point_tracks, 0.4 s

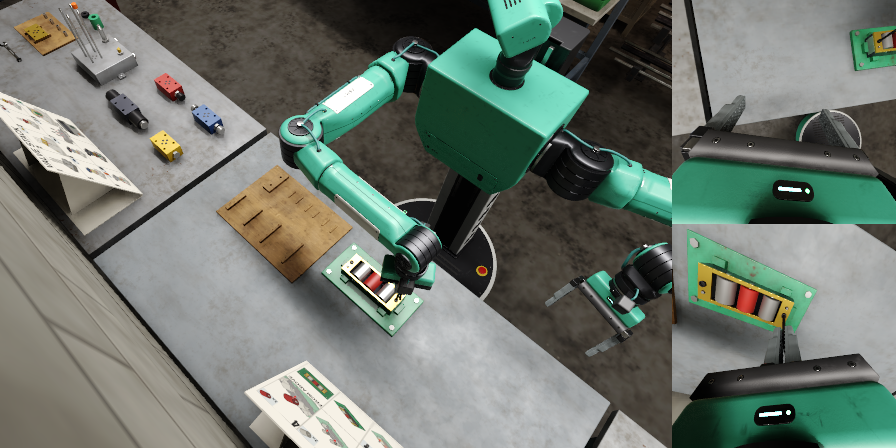R 153 153 1031, -3 50 87, 98 18 -7, 4. L 496 213 918, -47 64 61, -48 -76 44, 110. Base. Camera 1084, 2 -50 -86
0: (408.6, 266.7, 0.927)
1: (394.7, 286.7, 1.031)
2: (405.0, 288.7, 1.030)
10: (620.1, 293.6, 0.845)
11: (549.4, 298.6, 0.947)
12: (593.4, 352.1, 0.890)
base: (0.000, 0.000, 0.000)

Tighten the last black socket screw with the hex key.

0: (408.3, 266.5, 0.928)
1: (397.5, 284.1, 1.036)
2: (402.0, 291.2, 1.027)
10: (620.0, 293.6, 0.845)
11: (549.3, 298.6, 0.947)
12: (593.4, 352.2, 0.890)
